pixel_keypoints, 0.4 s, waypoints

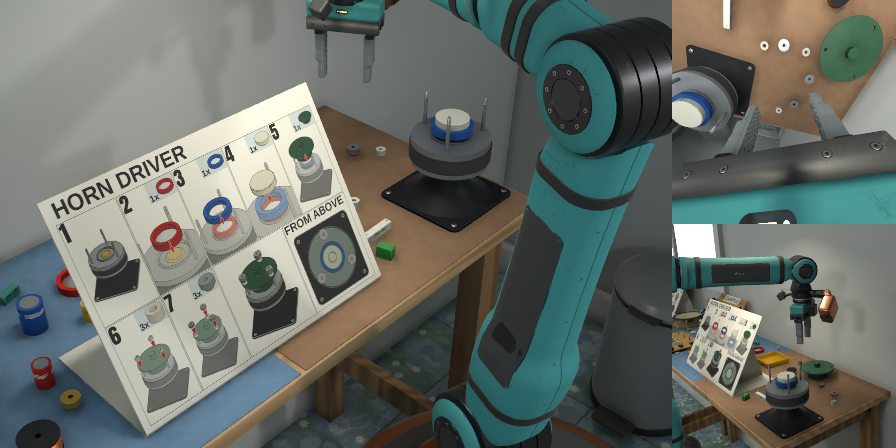R 14 -239 1392, -1 82 58, -97 -14 19, 60. Base. Camera 818, 0 -82 -58

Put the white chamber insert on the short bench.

R599171483622287483566278484 B500500500
